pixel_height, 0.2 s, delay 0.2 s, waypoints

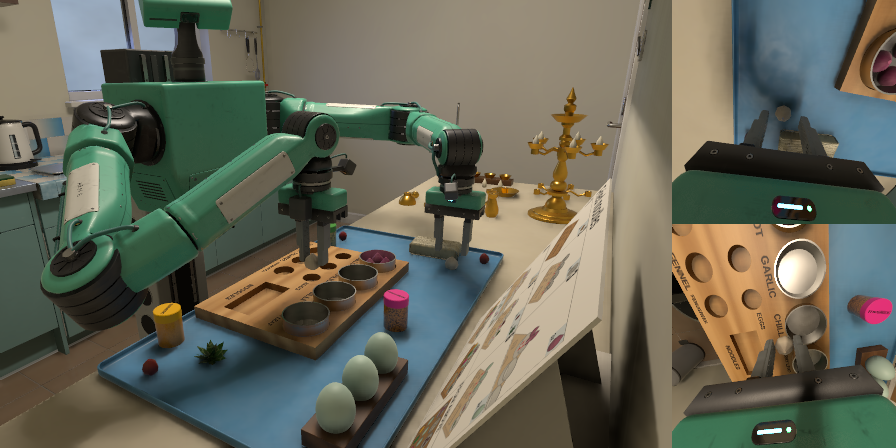R -42 297 720, 0 100 0, 86 0 -51, 27. L 239 345 874, 1 100 0, -86 0 51, 45. Camera 401, 0 32 95, 100 1 0

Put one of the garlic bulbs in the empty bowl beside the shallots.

R351252091501499500495 L451246057
